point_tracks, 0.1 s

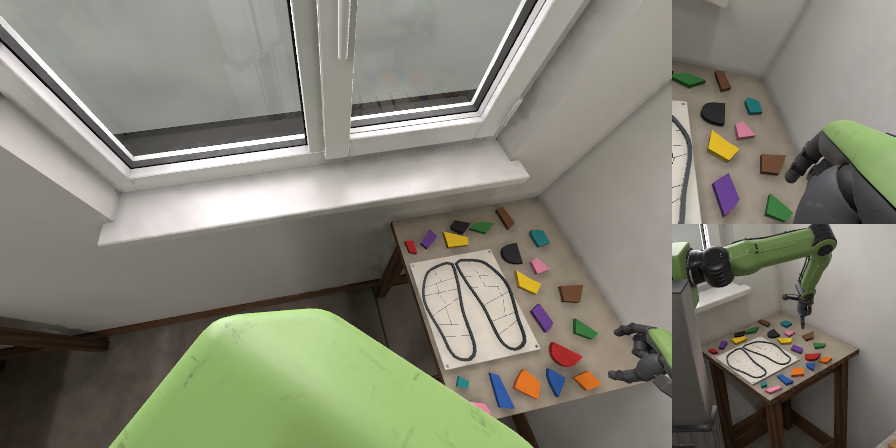R 558 254 528, -2 48 88, 55 -73 41, 51, tips 15 2 124, 15 92 125, 6 44 74, -10 40 66. Base. Head 32 61. Camera 799, 0 -48 -88
0: (689.9, 347.4, 0.423)
1: (616.2, 369.3, 0.513)
2: (620.1, 335.9, 0.543)
3: (0.015, 0.002, 0.124)
4: (0.015, 0.092, 0.125)
5: (0.006, 0.044, 0.074)
6: (-0.010, 0.040, 0.066)
base: (0.000, 0.000, 0.000)
head: (0.561, 1.069)

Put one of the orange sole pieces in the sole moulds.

0: (688.3, 345.0, 0.425)
1: (615.4, 367.5, 0.515)
2: (619.1, 334.3, 0.545)
base: (0.000, 0.000, 0.088)
